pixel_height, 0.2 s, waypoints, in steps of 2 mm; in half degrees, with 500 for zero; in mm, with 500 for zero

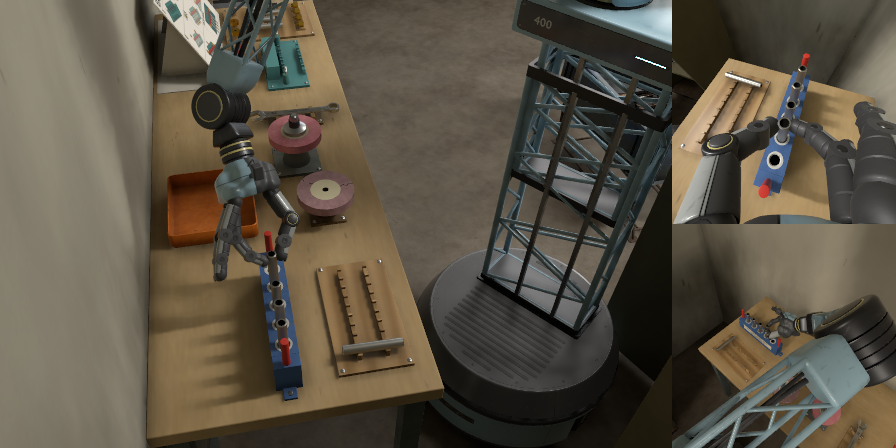R -126 877 803, 31 67 -68, -90 -1 -43, 11, tips 0 -18 175, 30 99 175, 0 16 177, -30 95 176. Camera 1884, -1 71 71, 100 1 0

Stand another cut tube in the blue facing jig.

R269254501500500500489t500522490i500500500m500468483r500500500
